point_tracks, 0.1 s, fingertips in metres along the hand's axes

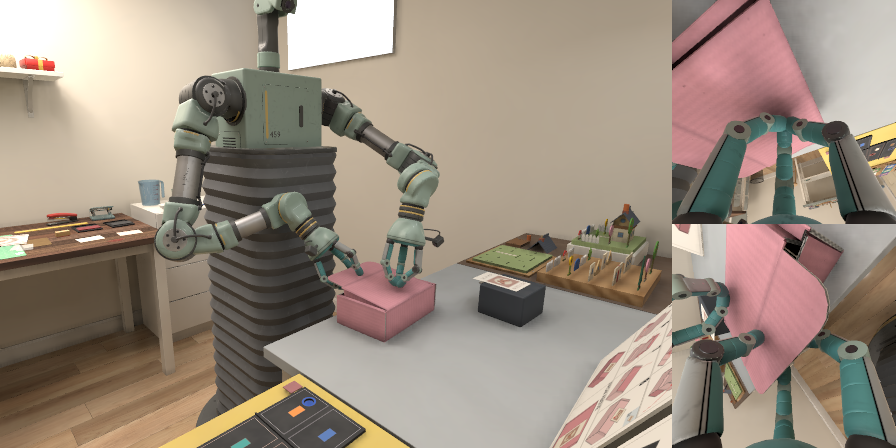R 38 134 1016, 67 74 -4, -50 49 72, 46, tips 0 -34 147, 26 15 146, -26 15 146. L 142 135 935, -21 98 -1, 75 16 -64, 0, tips 0 9 144, 7 0 143, -4 -1 143. Base. Camera 1236, 1 -97 -22
0: (318.4, 240.7, 1.021)
1: (357.0, 270.2, 0.992)
2: (343.3, 280.5, 1.040)
3 thumb: (0.000, -0.034, 0.147)
4 index: (0.026, 0.015, 0.146)
5 middle: (-0.026, 0.015, 0.146)
10: (406.4, 230.7, 0.936)
11: (399.2, 281.8, 0.928)
12: (392.0, 279.6, 0.941)
13 thumb: (0.000, 0.009, 0.144)
14 index: (0.007, 0.000, 0.143)
15 middle: (-0.004, -0.001, 0.143)
base: (0.000, 0.000, 0.000)

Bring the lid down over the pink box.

0: (317.1, 235.0, 1.024)
1: (351.5, 268.6, 1.006)
2: (339.6, 275.4, 1.044)
3 thumb: (0.000, -0.034, 0.146)
4 index: (0.015, 0.009, 0.146)
5 middle: (-0.017, 0.009, 0.146)
10: (406.1, 231.0, 0.936)
11: (398.9, 282.0, 0.929)
12: (391.7, 279.9, 0.942)
13 thumb: (0.000, 0.010, 0.144)
14 index: (0.007, -0.001, 0.143)
15 middle: (-0.004, 0.000, 0.143)
